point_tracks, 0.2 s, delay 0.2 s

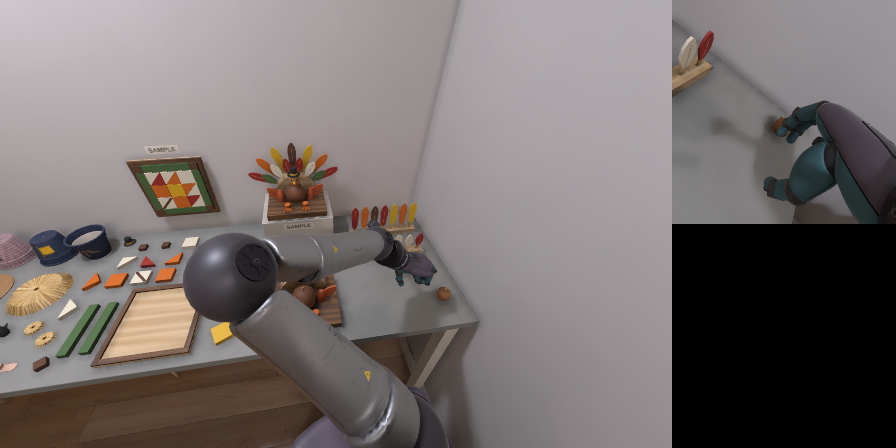R 222 161 724, 12 74 66, 97 -24 9, 52, tips 15 13 124, 24 80 125, 6 80 125, -10 40 66, -21 39 60. Base. Head -20 40. Camera 681, 0 -77 -64
0: (415.3, 250.8, 0.645)
1: (399.8, 281.6, 0.721)
2: (423.2, 275.2, 0.728)
3: (0.015, 0.013, 0.124)
4: (0.024, 0.080, 0.125)
5: (0.006, 0.080, 0.125)
6: (-0.010, 0.040, 0.066)
7: (-0.021, 0.039, 0.060)
base: (0.000, 0.000, 0.000)
head: (-0.342, 0.697)

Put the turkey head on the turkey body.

0: (439.6, 249.8, 0.651)
1: (418.1, 277.2, 0.734)
2: (443.9, 279.1, 0.723)
4: (0.024, 0.081, 0.125)
6: (-0.010, 0.040, 0.065)
head: (-0.339, 0.699)
